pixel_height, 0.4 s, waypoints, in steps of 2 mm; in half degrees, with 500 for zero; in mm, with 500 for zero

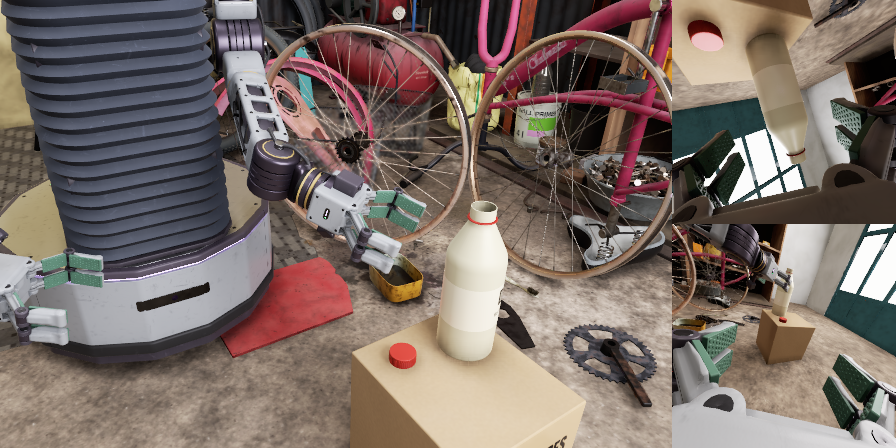R -346 450 599, 98 17 1, 0 1 -100, 112. L 105 397 673, 87 30 -38, 40 0 92, 112. Camera 803, 0 49 87, 100 0 0

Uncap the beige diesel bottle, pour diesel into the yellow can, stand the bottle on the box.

done
